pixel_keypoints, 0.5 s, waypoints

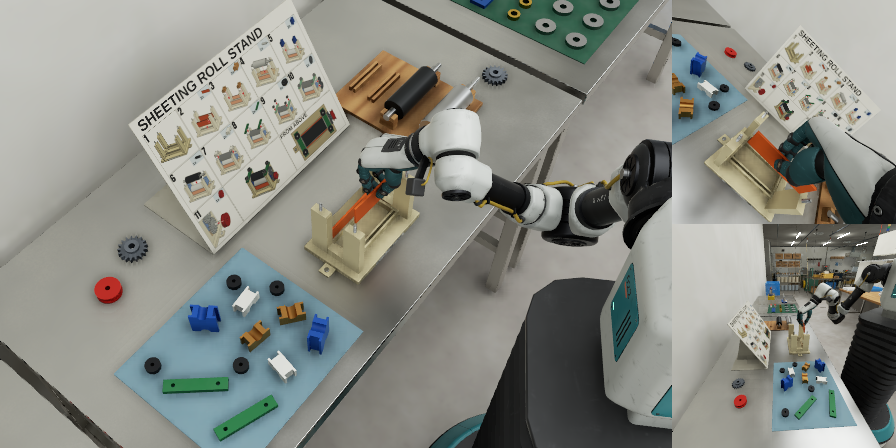R 72 -58 1350, -5 55 83, -89 -40 21, 0, tips 16 41 124, 21 55 126, 5 52 124, -13 48 121, -28 50 109. Base. Camera 1233, 0 -57 -82

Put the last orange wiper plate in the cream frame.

R536419550542486543533481544t502535480i498473486m500492495r502493497l500500500 B500500500
